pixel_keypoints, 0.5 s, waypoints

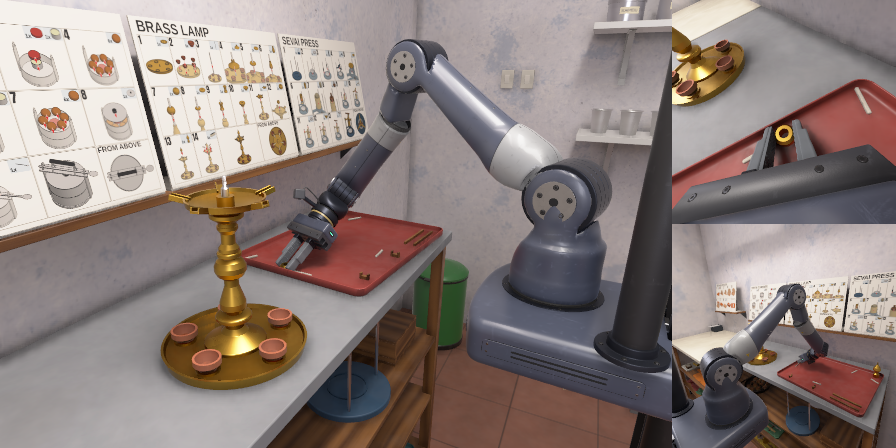R -110 89 1033, -58 75 -32, -68 -23 69, 26. Base. Camera 427, 0 -95 -31

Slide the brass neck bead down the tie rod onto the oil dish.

R475419380442485382436482365
